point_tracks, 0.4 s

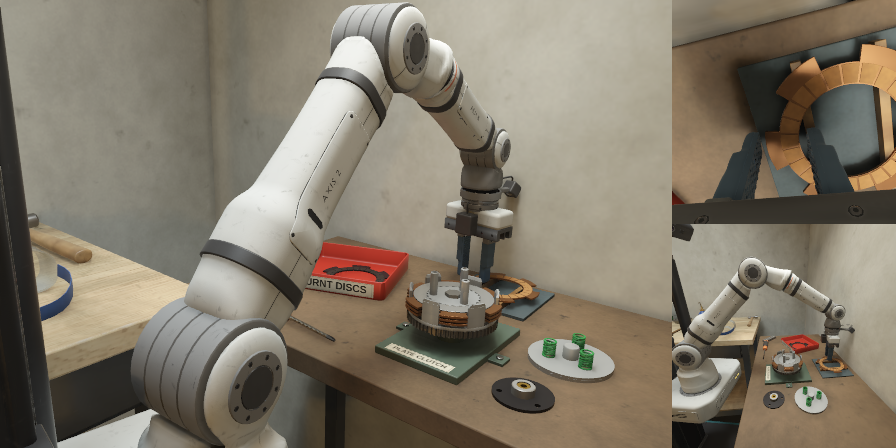R 248 86 1034, -2 96 26, 66 21 -72, 36. Camera 384, 2 -96 -26
0: (478.4, 206.0, 1.002)
1: (459.9, 266.5, 1.054)
2: (485.7, 274.9, 1.014)

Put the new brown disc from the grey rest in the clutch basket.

0: (478.4, 207.7, 1.003)
1: (468.0, 270.7, 1.042)
2: (477.2, 273.7, 1.028)
